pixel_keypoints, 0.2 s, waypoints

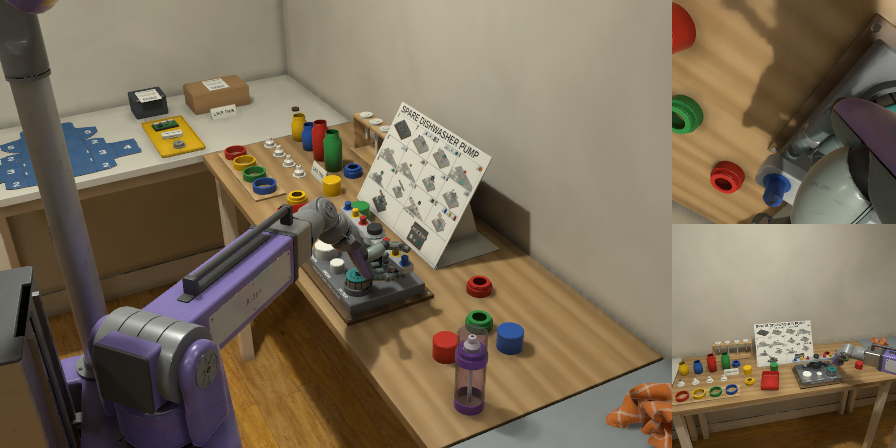R 143 84 1631, 95 -3 32, -12 88 45, 26, tips 15 15 122, 15 79 123, 7 33 78, -9 30 74, -18 31 63. Base. Camera 1856, -5 -86 -50

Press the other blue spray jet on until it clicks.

R509560498563540497559571499t500497500i500504500m500501504r500501504l500501508
